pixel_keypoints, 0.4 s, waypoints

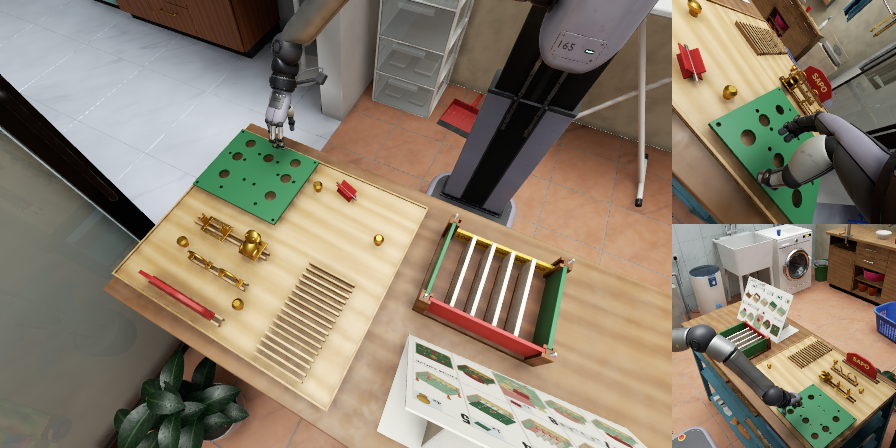R -129 -227 869, 4 49 87, -39 81 -44, 54, tips 13 6 105, 20 73 105, 5 72 106, -9 34 55. Base. Camera 748, -3 -48 -88

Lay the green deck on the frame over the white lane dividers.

R427322553445361545430388549t500500500i500500500m500500500r500500500 B500500500
